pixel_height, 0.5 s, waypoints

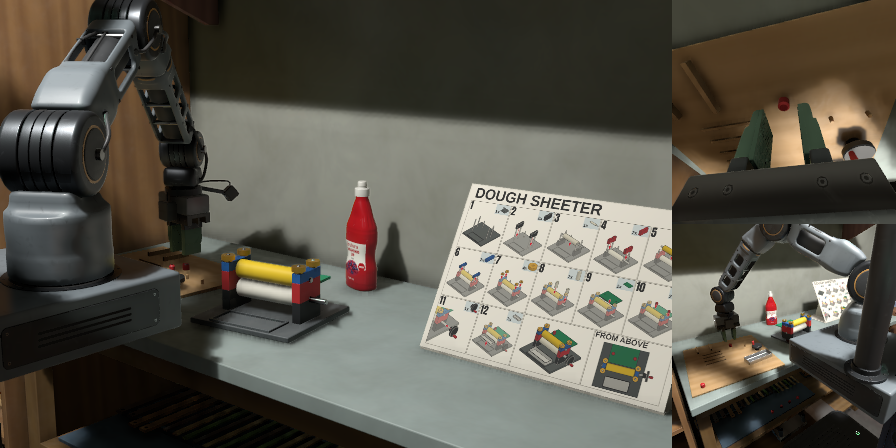R -288 429 1724, 0 100 0, 70 0 -72, 30. Base. Camera 483, 0 22 98, 100 0 0

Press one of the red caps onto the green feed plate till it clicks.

R185257031 B500500500
